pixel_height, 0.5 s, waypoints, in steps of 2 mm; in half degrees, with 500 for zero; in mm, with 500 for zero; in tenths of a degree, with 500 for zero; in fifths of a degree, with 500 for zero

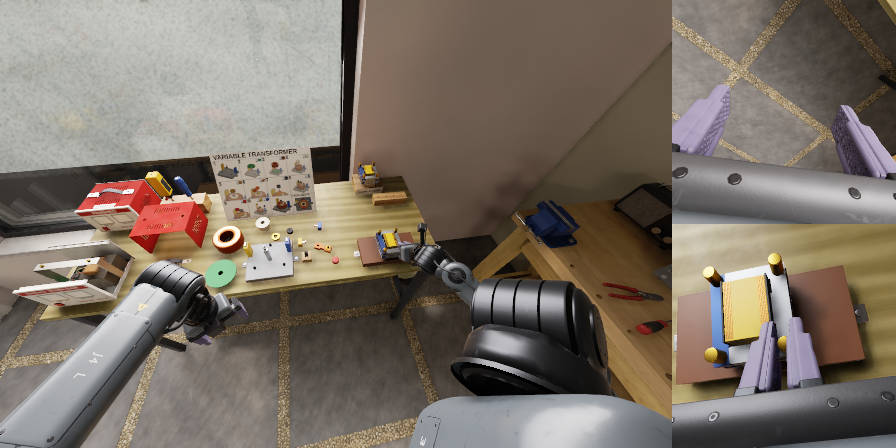R 256 726 462, -10 71 70, 99 0 14, 12. L -296 640 155, 0 100 1, 78 -1 63, 94. Base. Head -58 52. Camera 1671, 0 79 62, 100 0 0

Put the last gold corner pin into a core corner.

R402245473500500500515 L225325515 B500500500
